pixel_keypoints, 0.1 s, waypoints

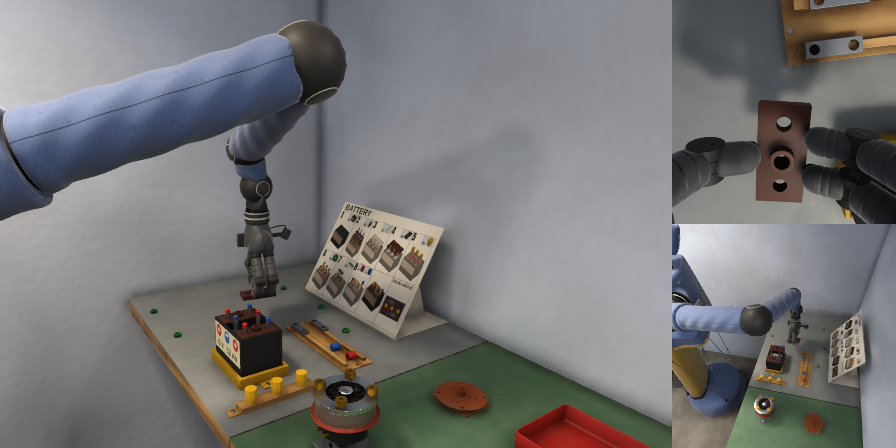R -190 168 1244, -1 97 24, 40 22 -89, 30, tips 0 -29 159, 15 24 160, -15 24 160. Base. Camera 558, 1 -97 -23

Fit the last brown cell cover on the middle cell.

R418524426416595421421604430t500503498i500498499m500498499 B500500500
